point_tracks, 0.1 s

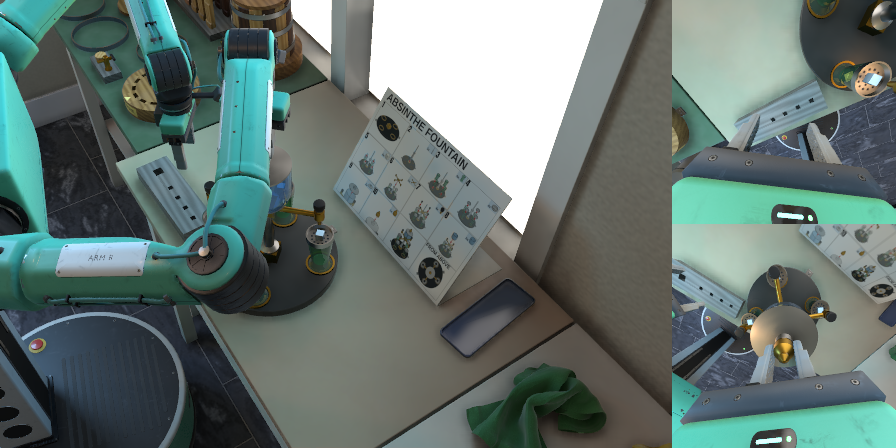R -138 -135 1230, -2 66 75, 98 17 -12, 28. L -319 -155 1450, -1 65 76, -6 76 -65, 70. Base. Camera 1174, 1 -65 -76
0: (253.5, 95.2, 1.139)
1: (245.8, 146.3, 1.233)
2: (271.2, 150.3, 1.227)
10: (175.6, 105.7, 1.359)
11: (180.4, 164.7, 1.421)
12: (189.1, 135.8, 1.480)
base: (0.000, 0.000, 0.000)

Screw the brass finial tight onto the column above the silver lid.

0: (253.0, 95.4, 1.139)
1: (248.3, 146.2, 1.233)
2: (268.8, 150.9, 1.226)
10: (175.6, 105.7, 1.360)
11: (180.4, 164.7, 1.421)
12: (189.1, 135.8, 1.480)
